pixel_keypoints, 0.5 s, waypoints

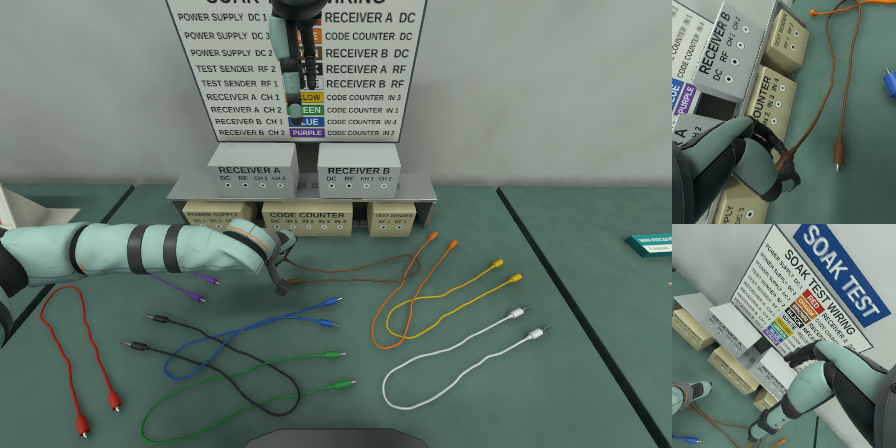R -41 -149 300, 0 68 73, 0 -73 68, 81, tips 13 -10 103, 18 89 104, 3 90 105. L -123 77 586, -24 55 80, -49 64 -59, 1, tips 15 -28 90, 16 -47 92, 6 -38 52. Base. Head 0 39. Camera 552, 0 -68 -74

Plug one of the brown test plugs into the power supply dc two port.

R449111500460337500468285500 L417523434423564462429560448t503480487i504519485m500500500
